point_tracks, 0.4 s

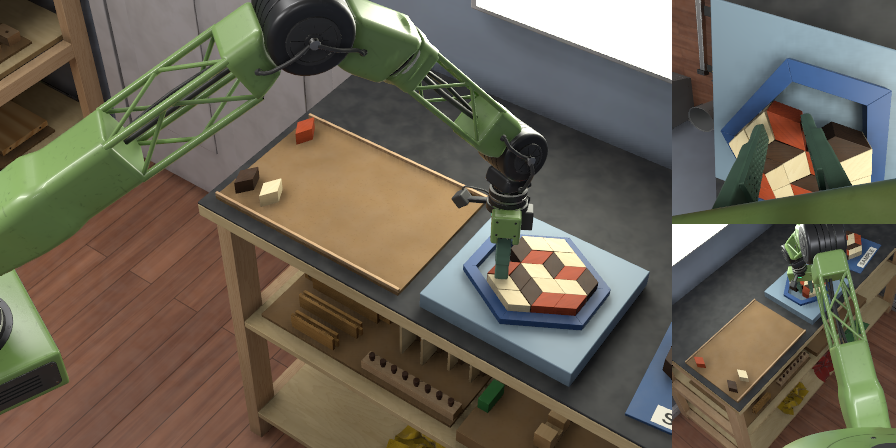R 288 79 1916, 1 84 54, 14 -53 83, 39. Base. Camera 1485, -4 -71 -70
0: (505.5, 209.7, 1.852)
1: (500.1, 278.0, 1.892)
2: (500.7, 258.7, 1.941)
base: (0.000, 0.000, 0.000)

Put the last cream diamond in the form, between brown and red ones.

0: (505.8, 210.2, 1.851)
1: (500.8, 278.7, 1.890)
2: (501.3, 259.6, 1.940)
